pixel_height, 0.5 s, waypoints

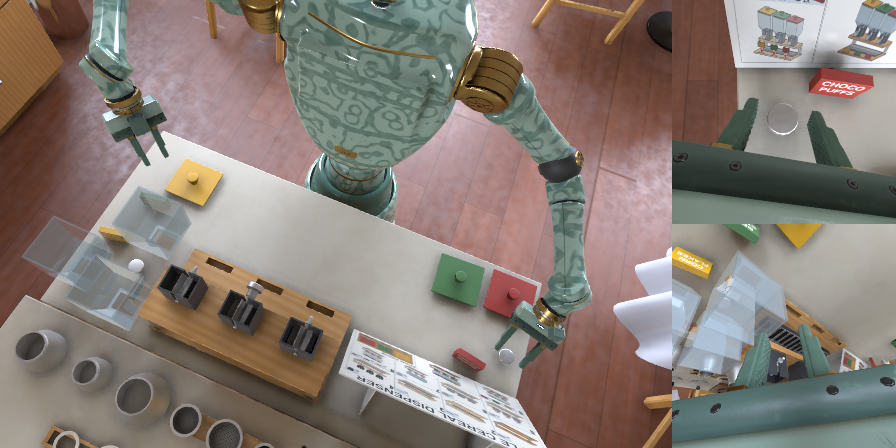R -336 890 573, 23 91 -35, 83 0 55, 32. L 498 1103 193, -42 72 -55, -79 0 61, 56. Base. Camera 1153, 6 90 43, 100 -7 0

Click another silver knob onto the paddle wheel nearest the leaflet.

R154155263 L504356021499499502500 B500500500
